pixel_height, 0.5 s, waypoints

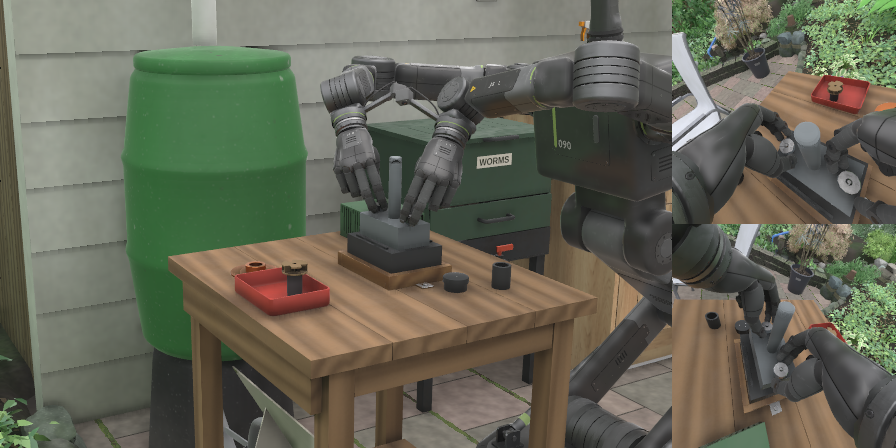R 80 401 1650, 34 94 -4, -13 0 -99, 29, tips 15 25 124, 24 68 125, 6 69 125, -10 40 66, -21 39 60. L 130 401 1566, -34 94 5, 14 0 99, 29, tips 15 -25 125, 24 -69 126, 6 -69 126, -10 -40 66, -21 -39 60. Base. Camera 519, 0 26 97, 100 -1 0

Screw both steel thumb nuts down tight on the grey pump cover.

R378201118500502500486t500508500i500493500m500492500l500500500 L410212119500501500476t500492500i500509500m500505500r500500500l500500500 B500500500
